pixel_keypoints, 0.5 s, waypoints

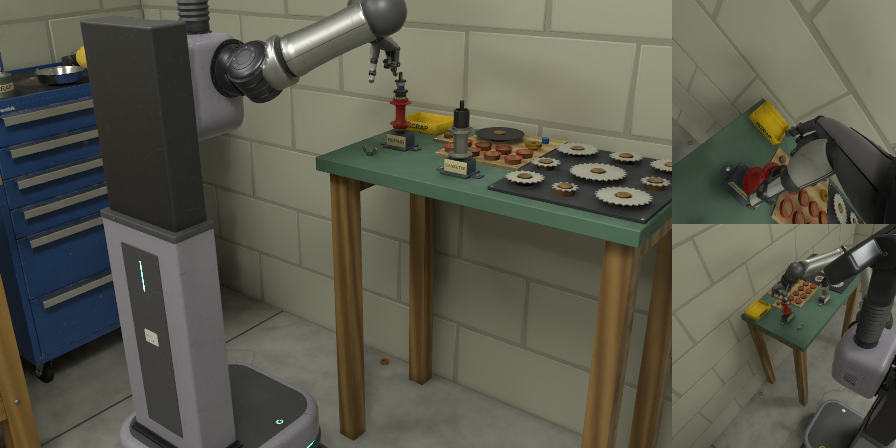R 120 -372 1811, 3 92 38, 65 -31 69, 60, tips 13 -10 103, 13 88 104, 5 36 62, -8 34 55. Base. Camera 1390, -3 -92 -38

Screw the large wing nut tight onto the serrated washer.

R529256482524332489536326477t500523501i500475501m500500500r500500500 B500500500
